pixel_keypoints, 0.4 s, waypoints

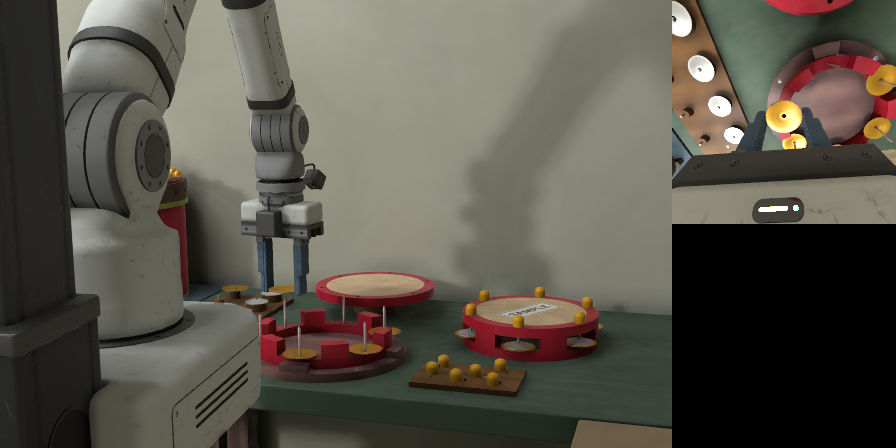R -75 87 1386, 2 99 17, 88 6 -47, 44. Base. Camera 397, -2 -99 -16

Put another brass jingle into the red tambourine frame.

R446492503431611503466617504
